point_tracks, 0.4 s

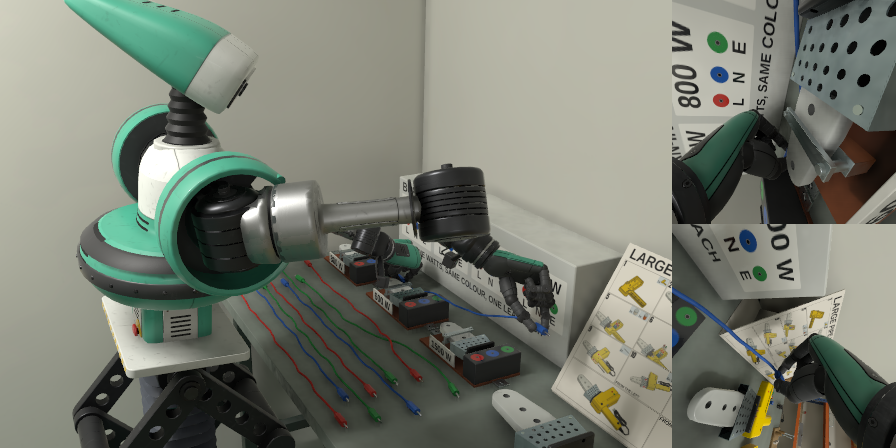R 344 169 1277, 21 89 -40, 97 -14 20, 1, tips 14 35 125, 16 59 126, 7 44 67, -10 41 60, -22 40 54. L 162 131 1827, -4 52 85, -98 14 -14, 1, tips 13 -34 125, 16 -57 126, 6 -44 73, -10 -41 65, -22 -39 58. Base. Camera 1559, -2 -94 -34
0: (514.8, 258.0, 1.325)
1: (530.8, 323.0, 1.275)
2: (542.3, 320.9, 1.279)
3: (0.014, 0.035, 0.125)
4: (0.016, 0.059, 0.126)
5: (0.007, 0.044, 0.067)
6: (-0.010, 0.041, 0.060)
7: (-0.022, 0.040, 0.054)
10: (407.8, 252.6, 1.724)
11: (397.4, 277.1, 1.825)
12: (405.7, 275.9, 1.828)
13: (0.013, -0.034, 0.125)
14: (0.016, -0.057, 0.126)
15: (0.006, -0.044, 0.073)
16: (-0.010, -0.041, 0.065)
17: (-0.022, -0.039, 0.058)
base: (0.000, 0.000, 0.000)

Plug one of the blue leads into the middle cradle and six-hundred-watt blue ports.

0: (514.5, 257.7, 1.328)
1: (530.8, 322.5, 1.277)
2: (541.5, 320.6, 1.281)
3: (0.014, 0.041, 0.123)
4: (0.017, 0.052, 0.124)
6: (-0.010, 0.042, 0.059)
7: (-0.021, 0.040, 0.055)
10: (407.6, 252.6, 1.725)
11: (397.1, 277.2, 1.826)
12: (405.0, 276.0, 1.829)
13: (0.016, -0.052, 0.118)
14: (0.019, -0.037, 0.118)
15: (0.006, -0.044, 0.069)
16: (-0.010, -0.040, 0.060)
17: (-0.021, -0.039, 0.054)
